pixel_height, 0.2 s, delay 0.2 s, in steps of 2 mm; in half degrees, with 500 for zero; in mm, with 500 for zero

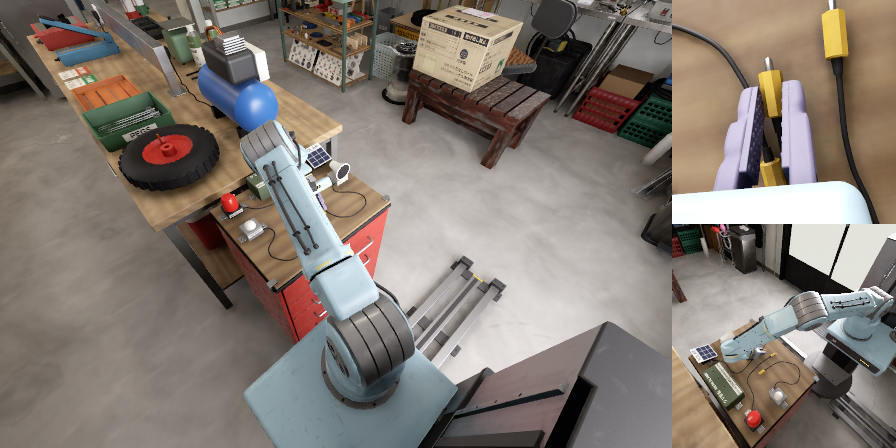R -57 720 628, 43 72 -55, -79 1 -61, 13. Camera 1495, 0 79 62, 100 0 0

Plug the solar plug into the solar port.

R304191419526500524487
